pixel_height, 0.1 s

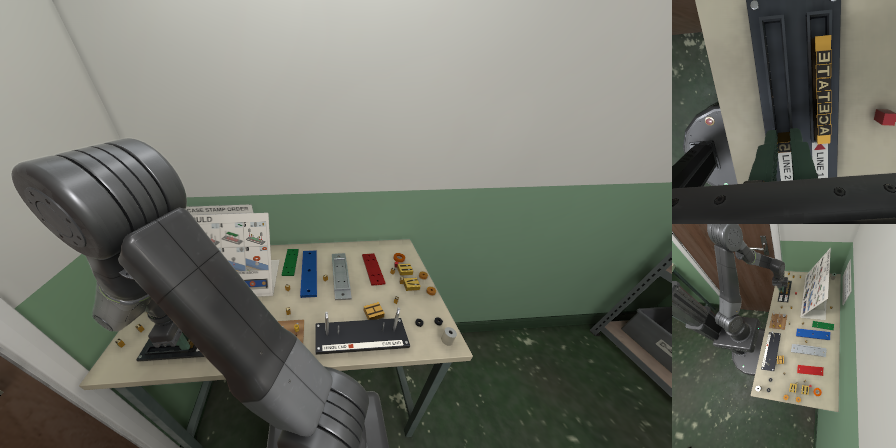R -411 635 362, 0 100 0, -7 0 100, 12. Base. Camera 678, 0 56 83, 100 0 0

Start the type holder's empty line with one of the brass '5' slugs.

R187342037500500500488 B500500500
